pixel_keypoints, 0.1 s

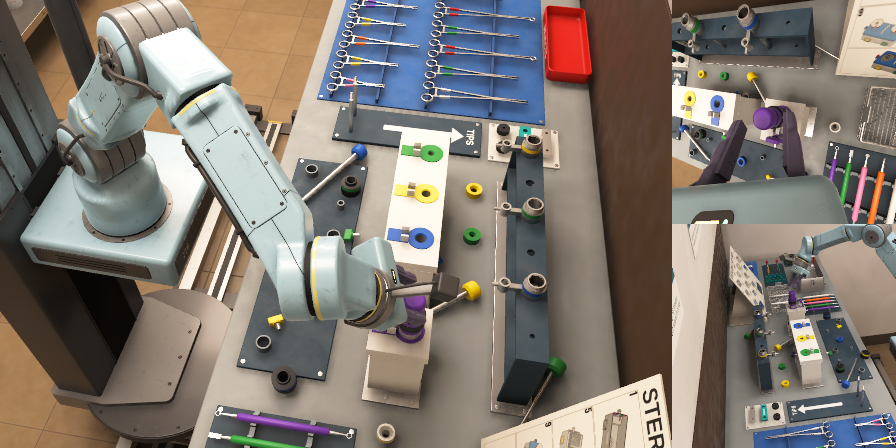R 98 112 809, 62 29 72, 16 86 -48, 44. Base. Camera 917, 0 -63 -77

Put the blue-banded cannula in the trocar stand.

R566555508610573507617642504 B500500500
